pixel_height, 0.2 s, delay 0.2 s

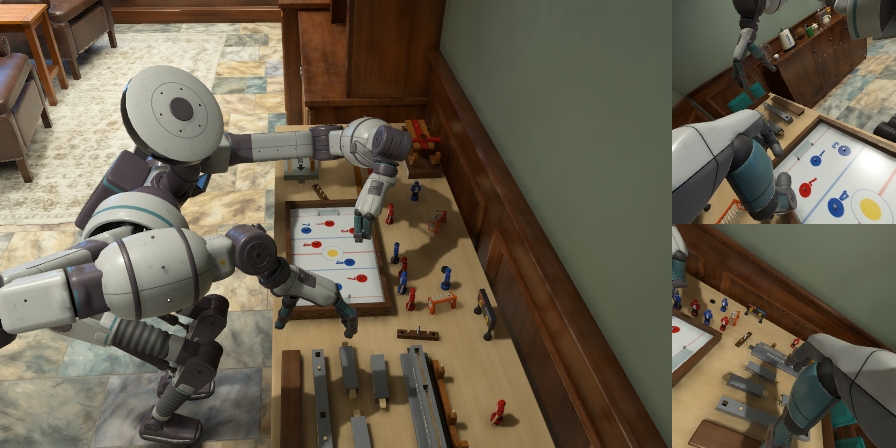R -29 897 779, 0 100 0, 100 0 -3, 119, tips 21 -14 152, 30 130 154, 6 130 155. L 89 956 1142, -8 100 -2, 26 4 97, 15, tips 24 -33 133, 26 -83 135, 8 -54 93. Base. Camera 1127, 1 63 78, 100 -2 0

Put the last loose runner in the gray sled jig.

R313323231500500500500 L362233171500500500501t500501500i500499500m500500500 B510444467
